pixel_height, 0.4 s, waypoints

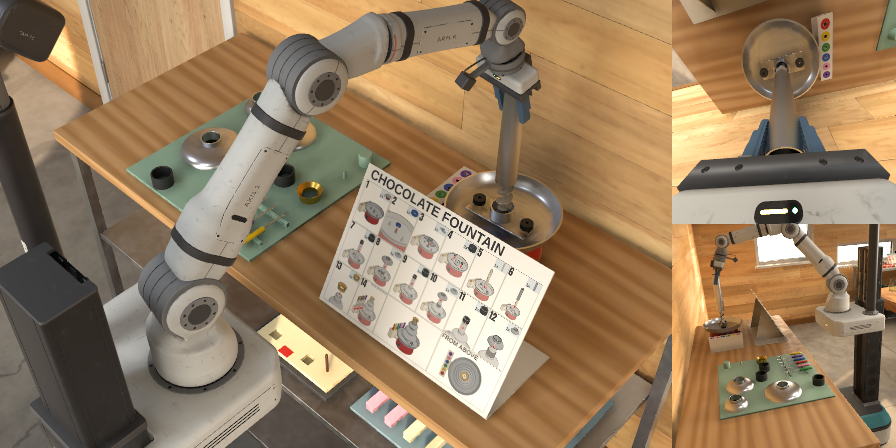R 295 1022 1385, 23 96 18, -60 0 80, 41. Base. Camera 1384, -2 68 73, 100 3 0

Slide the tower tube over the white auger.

R511126321500500500490
